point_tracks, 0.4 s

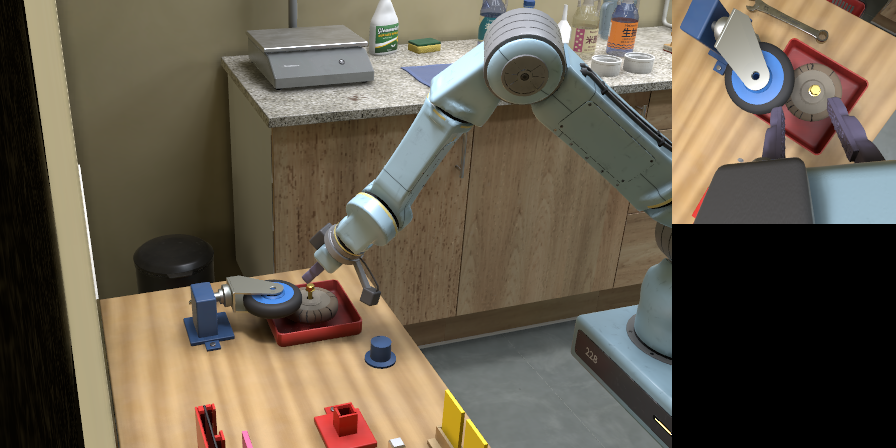R -41 84 1358, -55 53 65, 50 -41 76, 44. Base. Camera 795, 2 -89 -45
0: (351.0, 236.5, 1.280)
1: (300.2, 282.4, 1.334)
2: (320.2, 265.0, 1.382)
base: (0.000, 0.000, 0.000)

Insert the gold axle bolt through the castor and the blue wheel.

0: (331.9, 214.1, 1.312)
1: (290.2, 264.5, 1.370)
2: (324.4, 266.7, 1.397)
